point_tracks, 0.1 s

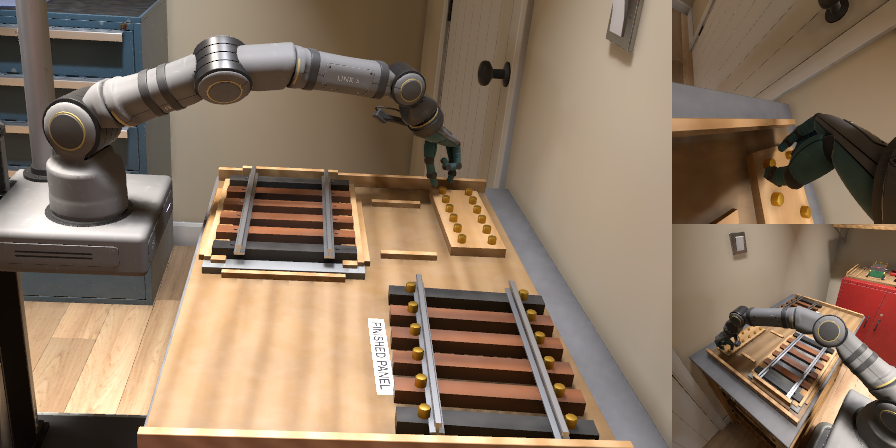R 200 -84 1466, 3 96 29, 81 -20 55, 15, tips 13 20 104, 13 59 105, 5 36 62. Base. Camera 578, 6 -91 -41
0: (442.0, 114.4, 1.431)
1: (434.6, 179.7, 1.456)
2: (448.5, 176.6, 1.476)
3: (0.013, 0.020, 0.104)
4: (0.013, 0.059, 0.105)
5: (0.005, 0.036, 0.062)
base: (0.000, 0.000, 0.000)

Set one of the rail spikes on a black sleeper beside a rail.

0: (441.9, 114.6, 1.430)
1: (434.6, 179.9, 1.455)
2: (448.4, 176.8, 1.475)
3: (0.013, 0.019, 0.105)
